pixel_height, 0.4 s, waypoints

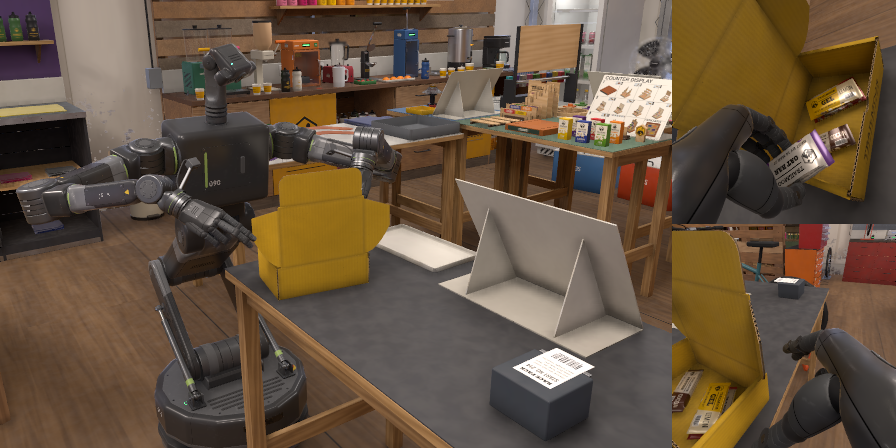R -236 494 1353, 61 75 25, 58 -21 -79, 96, tips 15 -12 123, 24 106 124, 6 106 126, -10 40 66, -22 39 60. L 24 511 1501, 0 100 0, 40 -1 92, 37, tips 16 -19 124, 21 -72 125, 4 -72 125, -13 -71 121, -28 -68 109. Base. Camera 643, -1 32 95, 100 2 0

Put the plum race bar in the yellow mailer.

R237238148500500500500t500501500i500500500m500500500r500500500l500500500 L329238103500524500486t500486497i500509498m500503499r500501500l500500500 B500500500
